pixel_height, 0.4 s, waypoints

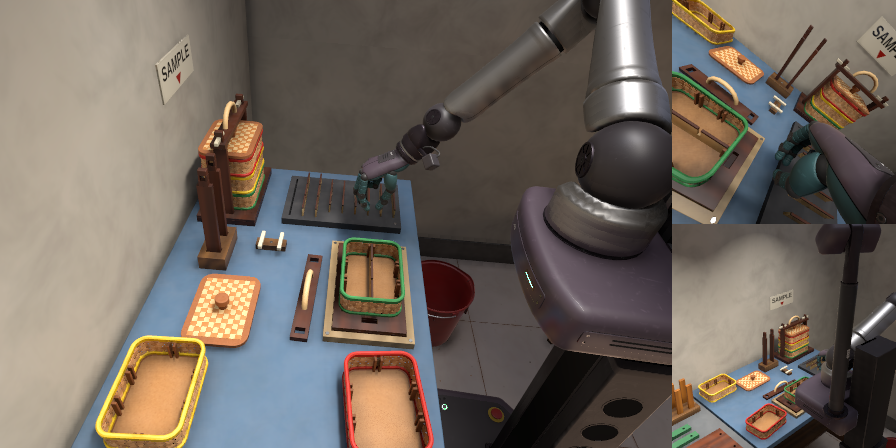R 123 604 813, -2 100 -3, -100 -2 4, 11, tips 15 34 124, 23 60 125, 6 60 126, -10 40 66, -21 39 59. Base. Camera 717, 4 63 77, 100 -6 0

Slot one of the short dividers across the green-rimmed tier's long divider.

R370179078502501498500t500500500i500501500m500500500r500500500l500500500
